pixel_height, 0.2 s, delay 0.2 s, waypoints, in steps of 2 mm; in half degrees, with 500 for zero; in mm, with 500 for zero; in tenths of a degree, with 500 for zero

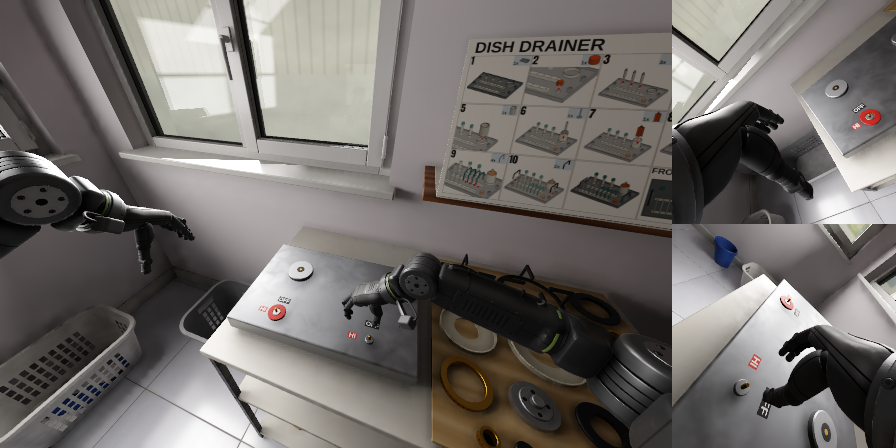R 64 491 320, -2 100 0, -93 -2 38, 49, tips 13 9 105, 20 70 105, 5 71 105, -8 34 56, -18 33 50. L -324 290 332, 0 100 0, -23 0 -97, 81, tips 13 10 103, 18 -89 104, 3 -90 105, -11 -90 102, -24 -88 86. Base. Camera 1375, 0 56 83, 100 0 0

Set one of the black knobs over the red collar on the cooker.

R361317442500500500501t500499500m500500500r500499500l500500500 L168250543500500500500 B464327325
